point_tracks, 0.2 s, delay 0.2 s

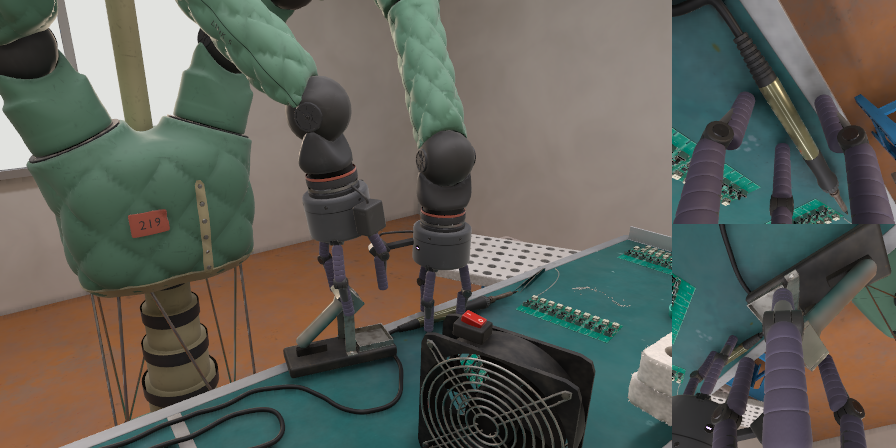R 25 90 654, 19 91 37, -95 27 -18, 66. L 158 139 753, 2 94 33, -44 -29 85, 54. Camera 401, -3 -94 -33
0: (337.1, 207.8, 0.609)
1: (383.5, 280.7, 0.662)
2: (323.2, 299.7, 0.646)
10: (440.4, 240.6, 0.714)
11: (422.7, 302.7, 0.785)
12: (452.2, 323.9, 0.722)

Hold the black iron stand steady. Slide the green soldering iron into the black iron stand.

0: (336.7, 208.8, 0.610)
1: (369.9, 285.9, 0.658)
2: (337.9, 296.2, 0.650)
10: (440.1, 242.3, 0.715)
11: (430.0, 309.6, 0.769)
12: (443.5, 319.3, 0.740)
